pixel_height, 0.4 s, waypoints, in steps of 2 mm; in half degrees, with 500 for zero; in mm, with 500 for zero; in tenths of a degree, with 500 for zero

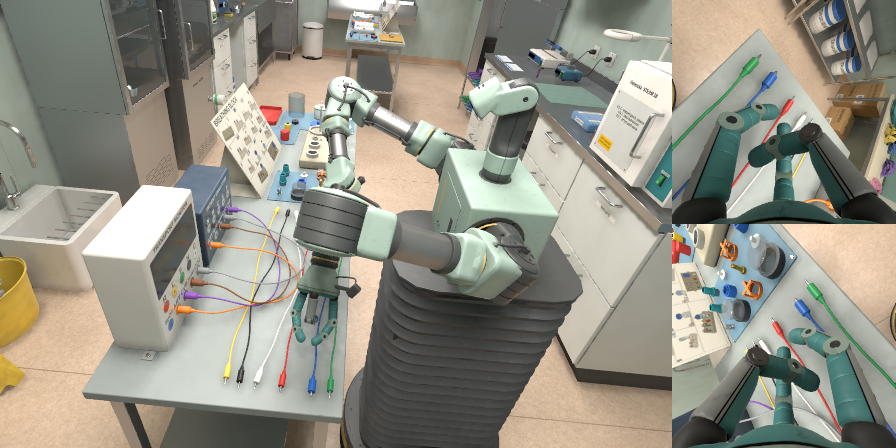R 28 679 1048, -10 72 69, 11 69 -71, 24, tips 0 28 103, 13 8 147, -14 8 146. L -9 680 545, -16 72 -67, -17 -69 -70, 24, tips 0 -29 103, 14 -8 146, -14 -8 146. Base. Camera 1614, 4 58 81, 100 -7 0

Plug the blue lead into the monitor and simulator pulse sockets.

R334216447500520501501t500500500i501500500m500500500 L314356447499480500499t500500500i501499500m499500500 B500500500
